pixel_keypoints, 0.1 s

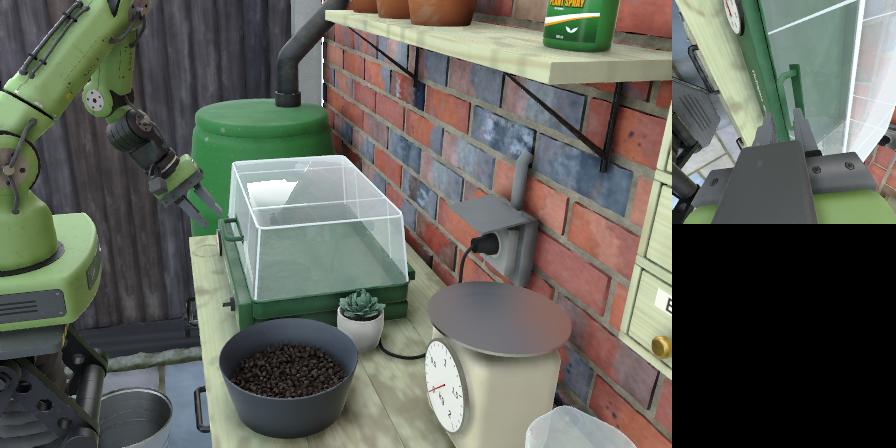R -256 -18 1220, 56 69 45, 79 -62 -2, 27. Camera 619, 1 -92 -38

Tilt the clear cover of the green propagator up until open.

R337428504368503504387482504
